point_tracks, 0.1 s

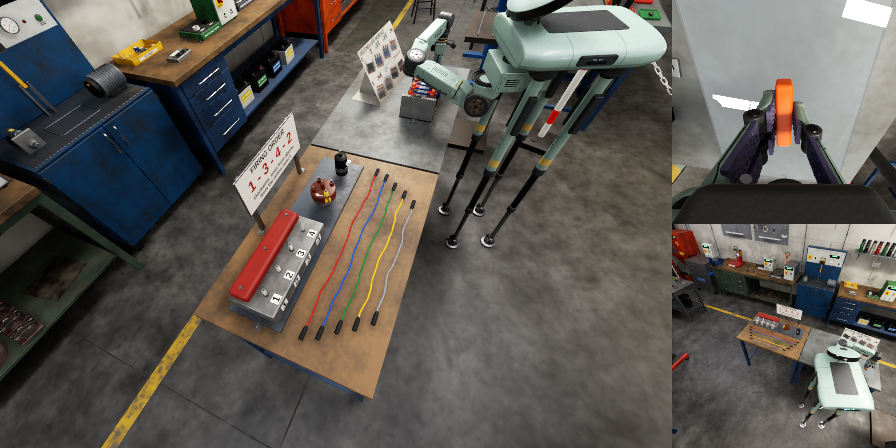R 589 -924 1662, 7 57 82, 21 -81 55, 16. Base. Camera 947, -7 -57 -82
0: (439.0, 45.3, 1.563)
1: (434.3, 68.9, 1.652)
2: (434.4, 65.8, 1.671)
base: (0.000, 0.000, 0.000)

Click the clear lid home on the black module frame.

0: (437.5, 36.3, 1.515)
1: (432.7, 60.7, 1.606)
2: (432.7, 58.3, 1.621)
